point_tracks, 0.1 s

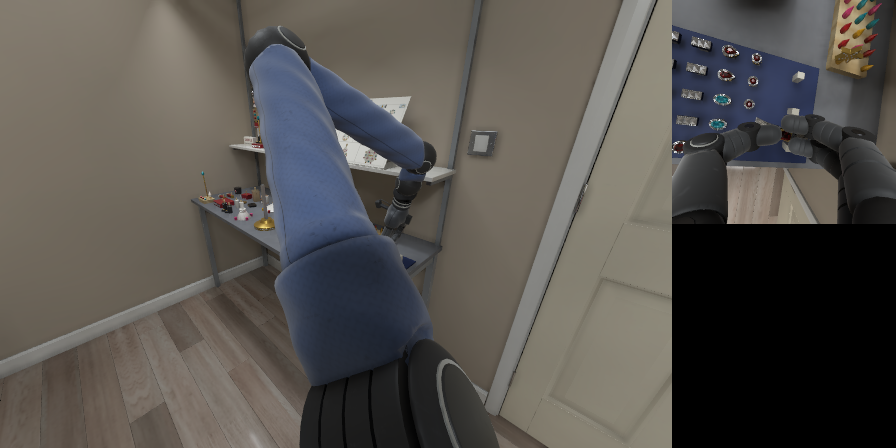R 195 63 970, -10 71 70, 61 -51 61, 3, tips 0 -15 159, 15 6 158, -15 16 161. Base. Head -72 22. Camera 1284, 0 -92 -39
0: (395.2, 216.5, 0.886)
1: (385.4, 241.4, 0.963)
2: (388.4, 238.0, 0.977)
3: (0.000, -0.015, 0.159)
4: (0.015, 0.006, 0.158)
5: (-0.015, 0.016, 0.161)
base: (0.000, 0.000, 0.000)
head: (-1.260, 0.390)

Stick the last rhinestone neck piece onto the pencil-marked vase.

0: (378.9, 214.5, 0.859)
1: (372.6, 235.4, 0.954)
2: (376.0, 232.1, 0.962)
3: (0.000, -0.011, 0.157)
5: (-0.015, 0.012, 0.159)
head: (-1.258, 0.390)
